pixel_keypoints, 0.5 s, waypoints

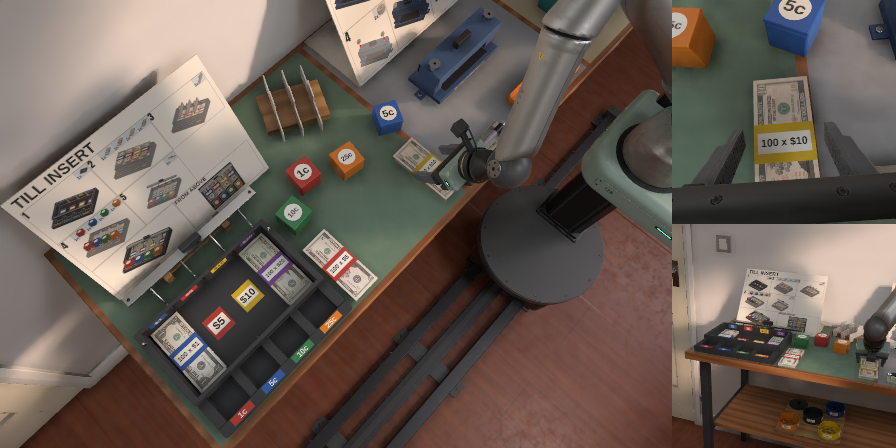R 211 -135 1109, -45 -14 88, 69 -68 25, 77. Base. Camera 1038, 1 -33 -94

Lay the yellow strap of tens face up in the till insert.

R628418521578435519605392519 B500500500
